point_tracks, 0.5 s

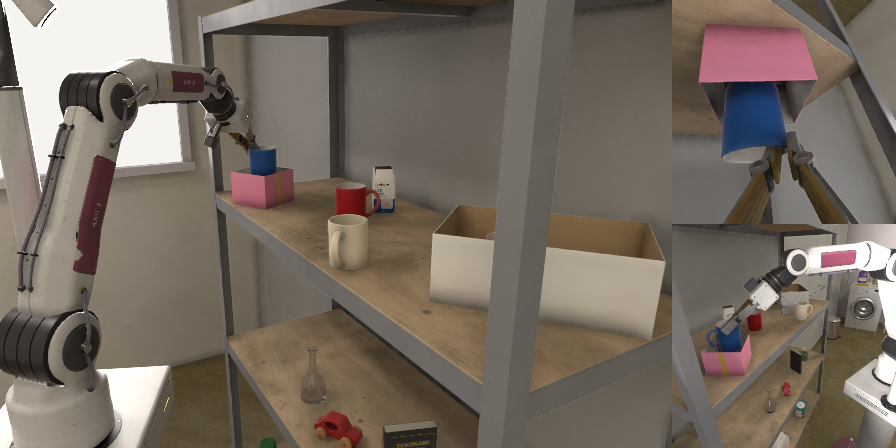R -231 -207 1415, 23 40 89, -96 -7 28, 8. Camera 1460, -1 -96 -29
0: (232.9, 122.4, 1.308)
1: (255.2, 147.5, 1.411)
2: (245.8, 147.1, 1.419)

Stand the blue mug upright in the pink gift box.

0: (234.1, 145.7, 1.324)
1: (254.7, 168.8, 1.428)
2: (248.0, 168.5, 1.434)
